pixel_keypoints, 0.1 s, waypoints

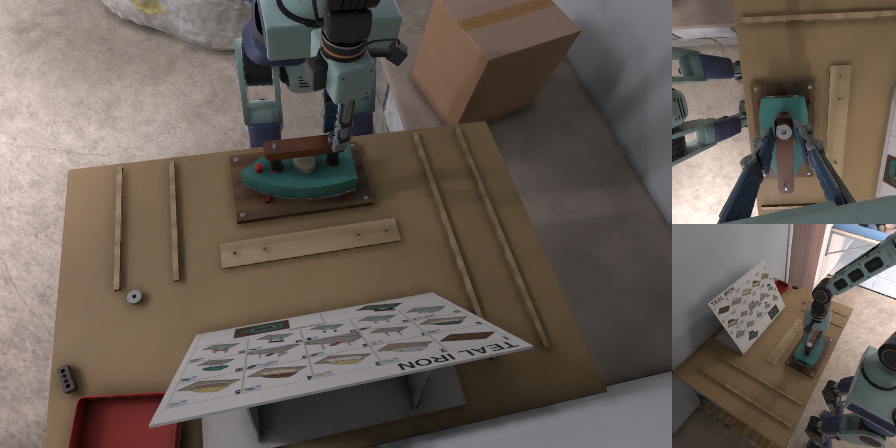R -2 -163 756, -7 46 89, 41 82 -39, 33. Base. Camera 747, 7 -45 -89

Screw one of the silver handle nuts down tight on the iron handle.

R503283500489354490507367510 B500500500
